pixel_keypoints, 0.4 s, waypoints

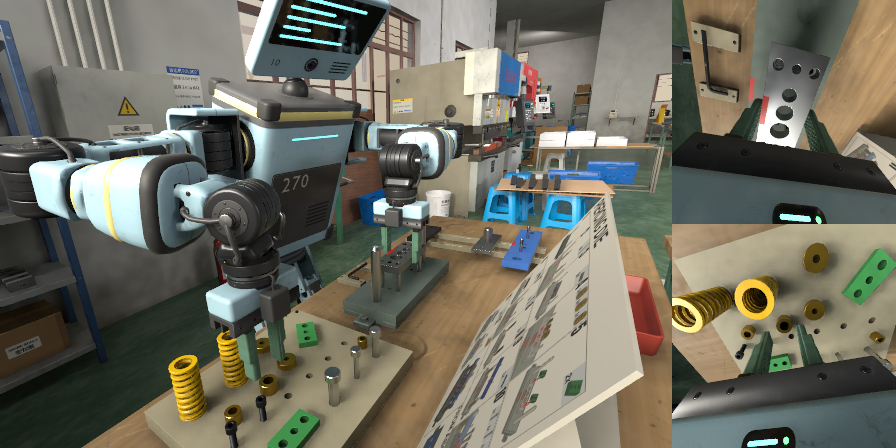R -96 184 458, 6 96 28, 59 -26 77, 34. L 147 68 757, 7 95 29, 81 12 -57, 58. Base. Camera 377, -6 -96 -28

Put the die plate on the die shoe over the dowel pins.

R418579502414717500443684501 L563471503578552507550544499
